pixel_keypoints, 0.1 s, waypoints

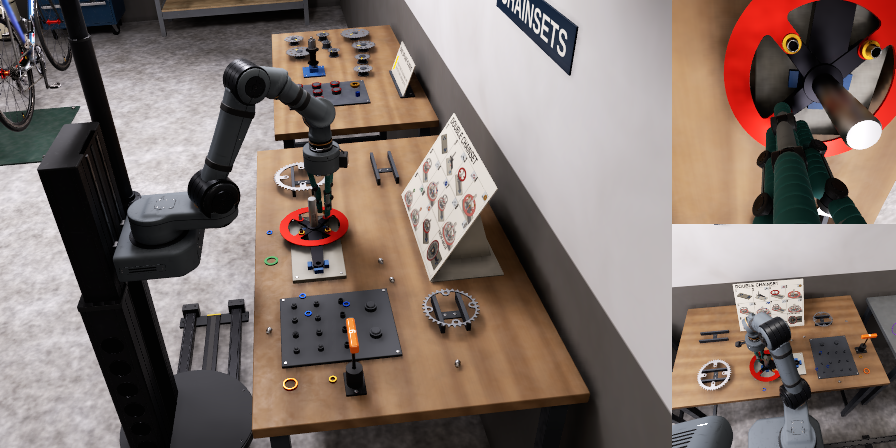R -30 -44 1850, 5 82 57, -61 48 -63, 16. Base. Camera 1070, -5 -82 -57

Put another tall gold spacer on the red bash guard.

R486424501491474500486481503 B500500500
